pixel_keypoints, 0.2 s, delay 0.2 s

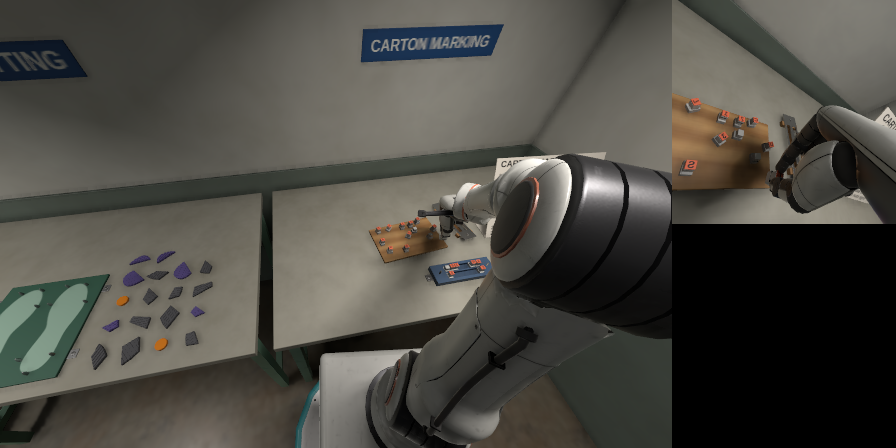R 375 26 821, 17 67 72, 22 -74 64, 0, tips 21 51 176, 23 80 178, 10 64 89, -14 60 80, -31 59 72. Base. Camera 729, 0 -67 -74

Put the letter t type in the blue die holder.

R621480478615520482613513482t501509498i501492497m500500500r500501499l501499500
